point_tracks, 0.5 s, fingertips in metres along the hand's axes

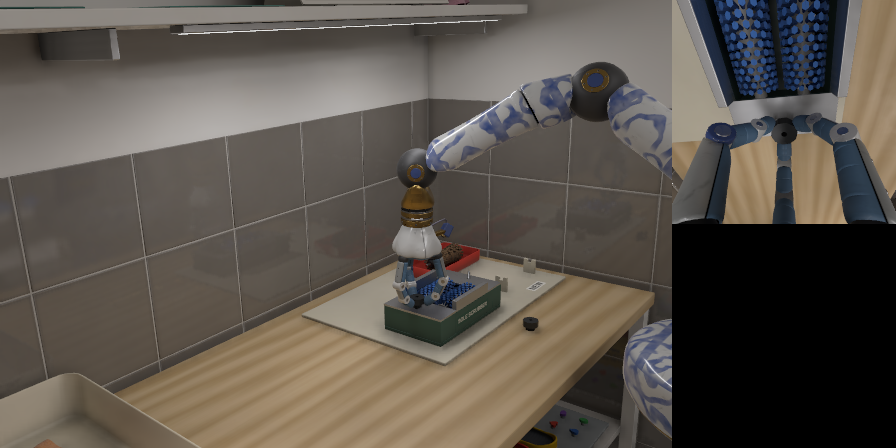R 154 141 1261, 3 96 29, 23 27 -94, 23, tips 0 -19 145, 18 9 145, -16 10 145. Base. Camera 586, -4 -96 -28
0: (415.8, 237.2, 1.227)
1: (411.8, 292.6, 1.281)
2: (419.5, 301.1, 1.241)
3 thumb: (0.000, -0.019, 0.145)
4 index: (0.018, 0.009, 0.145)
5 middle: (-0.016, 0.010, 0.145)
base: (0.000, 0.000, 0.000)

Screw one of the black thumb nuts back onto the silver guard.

0: (415.5, 238.0, 1.227)
1: (420.8, 295.6, 1.269)
2: (409.8, 299.5, 1.253)
3 thumb: (0.000, -0.007, 0.140)
4 index: (0.004, 0.001, 0.138)
5 middle: (-0.003, 0.002, 0.138)
